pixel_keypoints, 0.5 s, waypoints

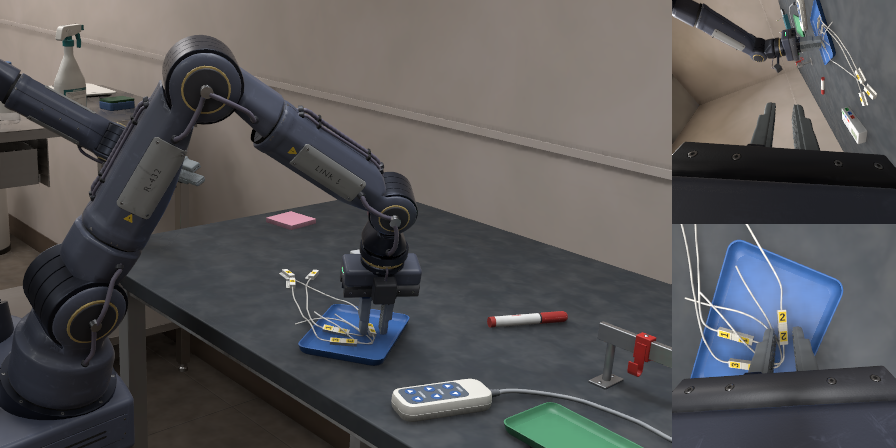R 57 153 1378, -8 82 57, 99 -1 15, 19. L -250 -90 1598, 76 27 -59, 20 77 60, 19. Camera 568, 4 -96 -29

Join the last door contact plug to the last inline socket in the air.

R542495465 L315400500361436500355409500
